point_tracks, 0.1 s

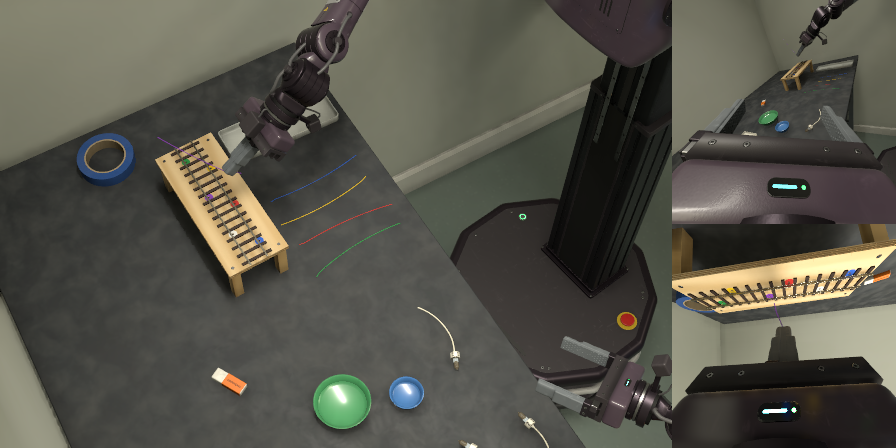R -187 -101 1925, -65 69 32, 50 71 -50, 0. L 342 219 1666, -87 -36 33, 48 -45 75, 110. Base. Camera 2604, -3 -53 -85
0: (272.5, 118.0, 1.886)
1: (227.6, 162.6, 1.930)
2: (232.7, 170.2, 1.920)
10: (631.1, 397.1, 1.626)
11: (569.6, 342.2, 1.714)
12: (542.4, 388.6, 1.617)
base: (0.000, 0.000, 0.000)

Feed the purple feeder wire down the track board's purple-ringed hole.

0: (272.8, 118.7, 1.887)
1: (227.7, 163.2, 1.930)
2: (232.7, 170.8, 1.920)
10: (631.4, 396.9, 1.626)
11: (569.9, 341.9, 1.715)
12: (542.7, 388.3, 1.617)
